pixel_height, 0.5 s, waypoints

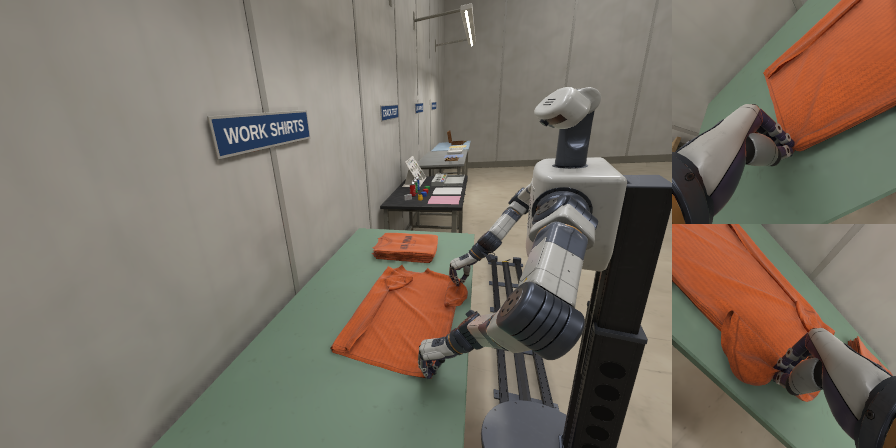R 454 744 1178, -10 99 2, -98 -10 17, 0, tips 15 36 125, 22 48 125, 5 47 125, -12 47 122, -28 49 109. L 210 756 734, -7 100 4, 88 8 -47, 0, tips 13 -40 125, 22 -50 126, 4 -49 125, -13 -47 122, -28 -49 109. Base. Camera 795, -4 33 94, 99 11 0

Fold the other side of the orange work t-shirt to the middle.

R456278067500504496500t504534484i496482491m500492495r500500500l500501500 L430364050499500498500t506464482i496521490m501509495r500500500l500500500
